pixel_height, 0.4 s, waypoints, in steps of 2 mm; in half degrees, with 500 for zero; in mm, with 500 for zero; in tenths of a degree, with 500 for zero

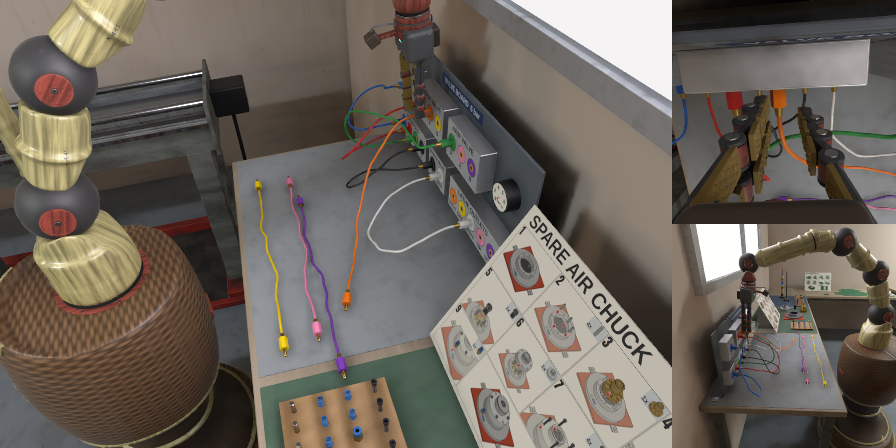R 126 514 940, 7 99 8, 19 7 -98, 27. Base. Camera 1506, -6 66 75, 100 9 0

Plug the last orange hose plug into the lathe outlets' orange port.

R391115509501552496500 B500500500
